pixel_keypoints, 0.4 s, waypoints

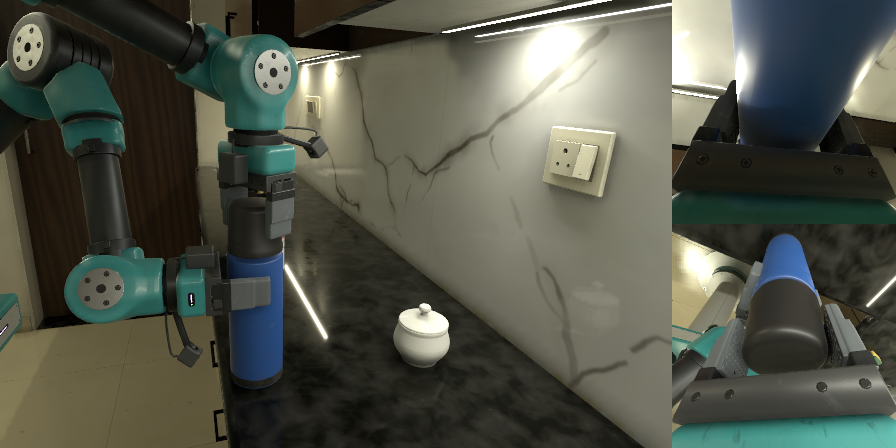R -107 -5 583, -5 96 29, 79 21 -57, 73. L -110 76 606, 96 -4 28, -28 -29 91, 72. Camera 409, 4 -96 -29

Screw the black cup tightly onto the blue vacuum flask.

R418358497387486483453502514 L329589498418562492424597507
